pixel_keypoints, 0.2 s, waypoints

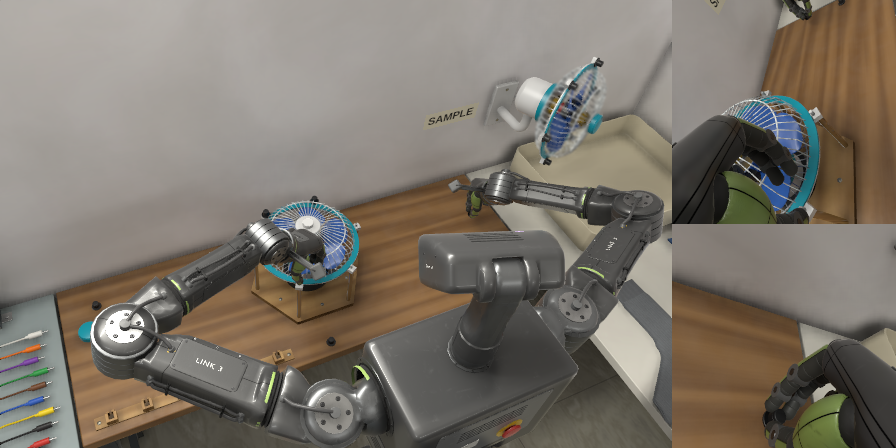R 362 -35 1594, -5 65 76, 8 -76 65, 6, tips 15 35 124, 24 55 126, 6 57 125, -10 40 64, -21 39 57. L -63 101 1263, -6 65 76, -57 60 -56, 28, tips 15 -25 124, 24 -68 125, 6 -68 125, -10 -40 66, -21 -39 60. Base. Camera 1222, 6 -65 -76

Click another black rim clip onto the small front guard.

R613425457605479460604471458t501510498i498494498m500495498r500500496l500500497 L492589535482645534495626530t500500500i500500500m500501499r500500499l499500500 B500500500
